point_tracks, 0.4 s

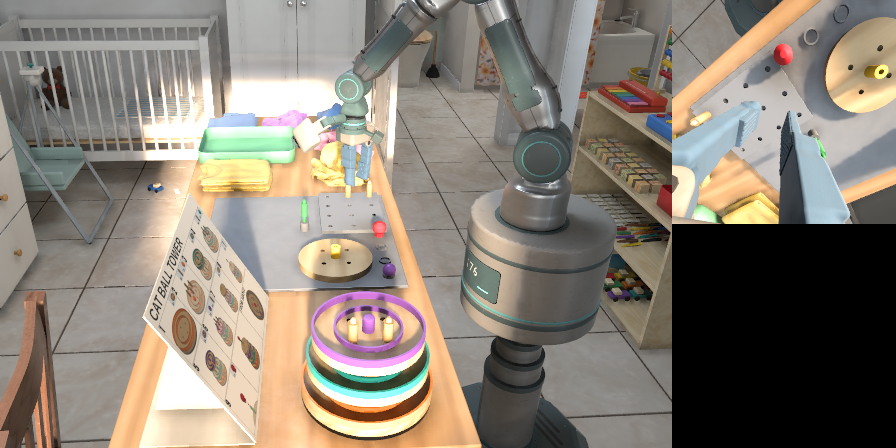R 40 -114 1649, -1 89 46, -73 31 -61, 30. Base. Camera 823, 1 -88 -47
0: (351.5, 134.8, 1.594)
1: (357.3, 176.4, 1.664)
2: (343.3, 181.5, 1.634)
base: (0.000, 0.000, 0.000)

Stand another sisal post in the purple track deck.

0: (347.4, 128.2, 1.694)
1: (353.2, 167.3, 1.766)
2: (340.0, 172.2, 1.735)
